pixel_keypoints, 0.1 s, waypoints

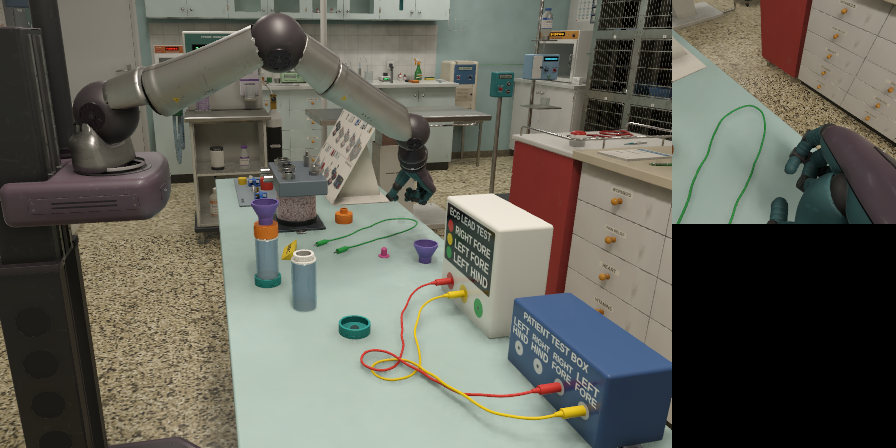R 155 -53 1364, -41 74 53, 78 -2 63, 14, tips 17 26 107, 17 68 108, 7 43 74, -10 40 66, -21 39 59. Base. Camera 486, 0 -95 -31

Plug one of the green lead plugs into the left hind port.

R562418507533482479537478492t501500500i500500500m500500500l501499499 B500500500
